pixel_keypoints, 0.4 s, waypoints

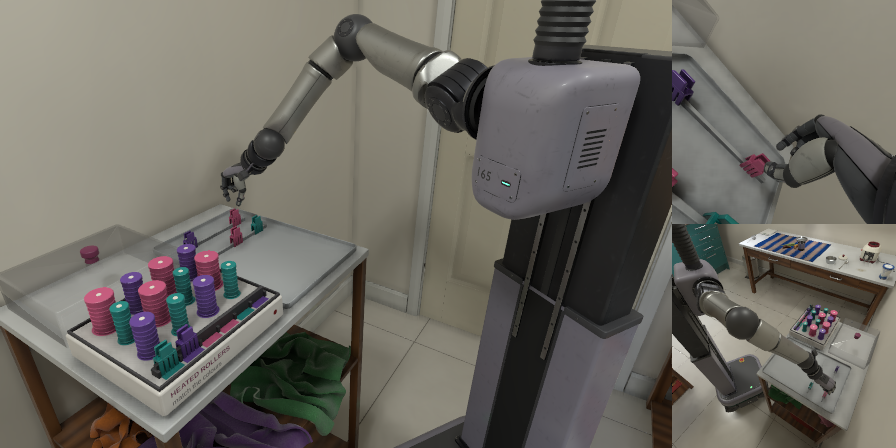R -262 -62 1107, -12 85 51, -84 -36 40, 11, tips 13 23 104, 13 56 106, 5 37 62, -8 33 55. Base. Camera 521, 1 -89 -45

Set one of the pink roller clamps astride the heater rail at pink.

R398401509402467510395462507t500500500i500500500m500500500r500500500 B500500500
